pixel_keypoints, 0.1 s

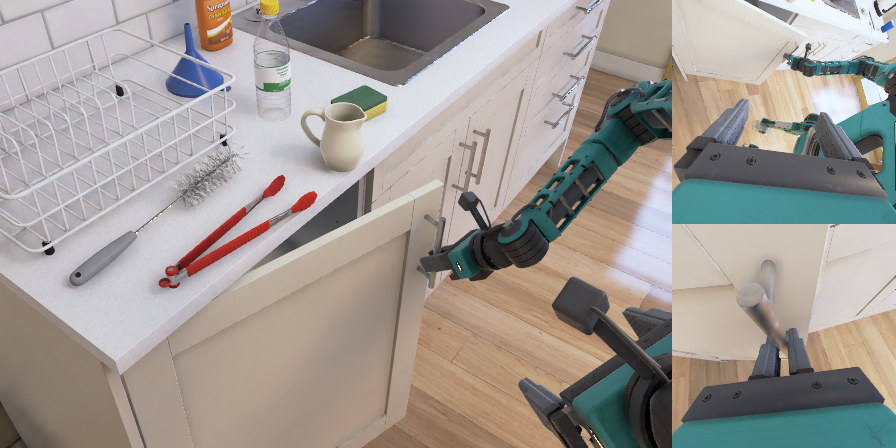R 177 66 1155, -55 18 82, 69 -46 56, 16. L 205 111 514, -2 0 100, 83 -56 2, 94. Camera 1539, 2 -76 -65

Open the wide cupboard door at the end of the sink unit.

R660566466609585476616577468 L831765500
